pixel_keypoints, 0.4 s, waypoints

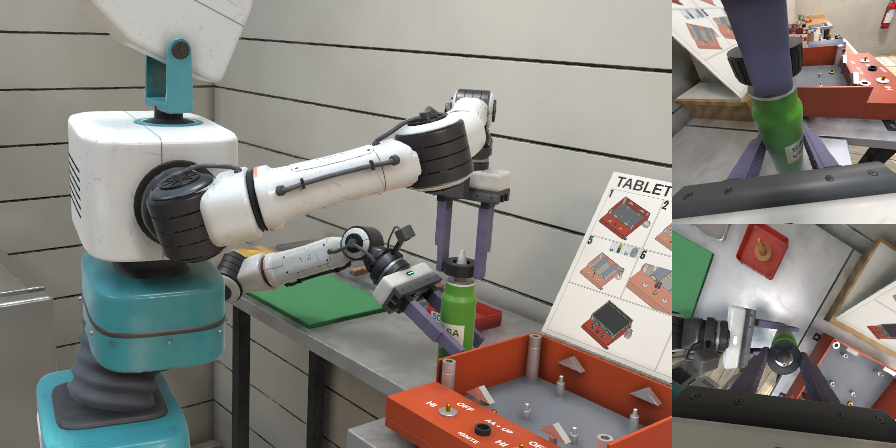R 205 71 1356, -4 97 24, 82 16 -54, 56. L 217 201 1377, 66 64 -40, -62 16 -77, 57. Base. Camera 572, 4 -97 -24

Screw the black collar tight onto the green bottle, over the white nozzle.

R628467503602574482643572524 L578605500617686502638669498
